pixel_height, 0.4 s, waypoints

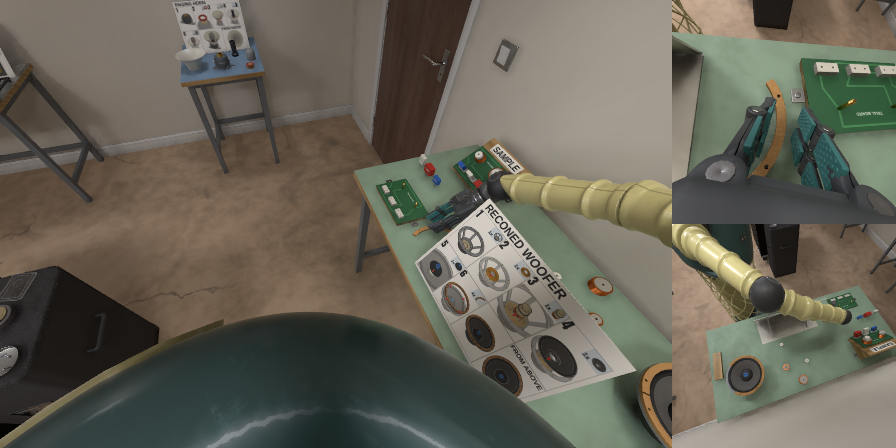R 343 772 589, -63 77 1, 2 1 100, 32. Base. Camera 807, 0 80 60, 100 0 0

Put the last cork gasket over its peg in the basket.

R434221033500500500500 B500500500
